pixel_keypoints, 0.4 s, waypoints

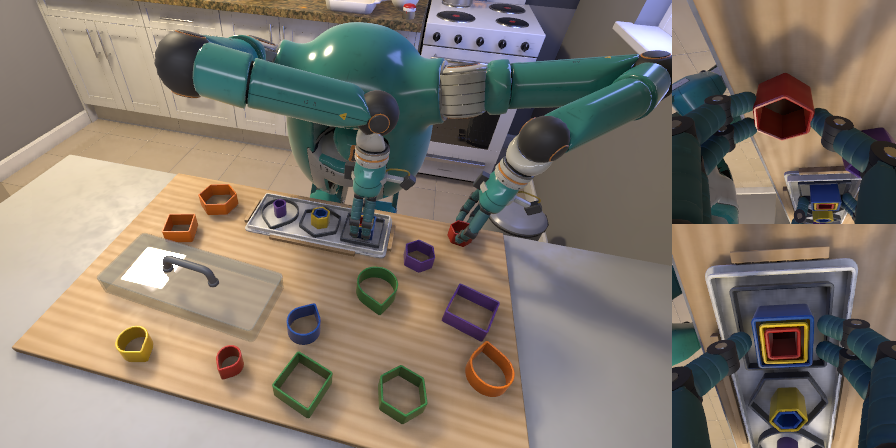R 57 -6 763, -4 73 68, -24 66 -72, 52, tips 0 -35 145, 12 34 147, -12 34 147. L 261 9 765, -29 61 74, -41 62 -67, 39, tips 0 28 145, 12 -29 146, -12 -29 146. Base. Camera 1424, 4 -73 -68

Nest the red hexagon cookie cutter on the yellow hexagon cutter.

R533417492531472496524509490t500498500i500502500m500502500 L662443495624513501628492490t500494499i500506499m500506499 B500500500
